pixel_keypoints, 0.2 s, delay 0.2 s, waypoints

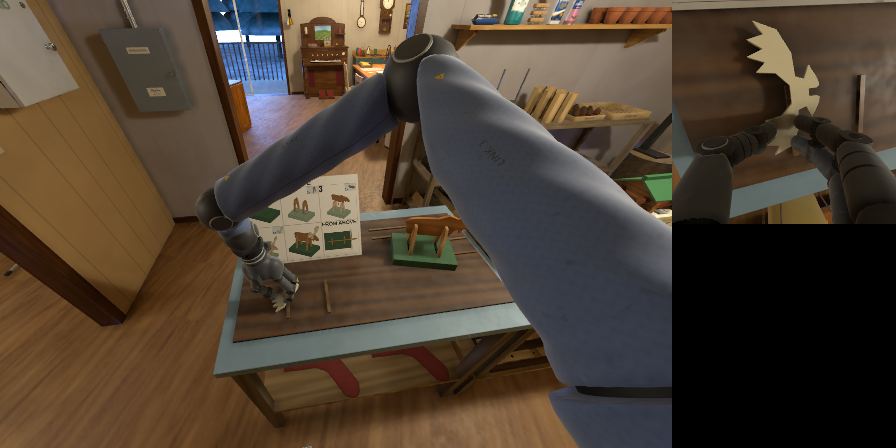R -173 215 736, 18 72 67, 98 -10 -16, 20, tips 0 -21 177, 15 22 179, -15 20 179. Base. Head 9 41. Camera 699, 0 -75 -66

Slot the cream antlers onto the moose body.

R448545448451582455459583461t500522490i500484494m500484493 B500500500 E499500
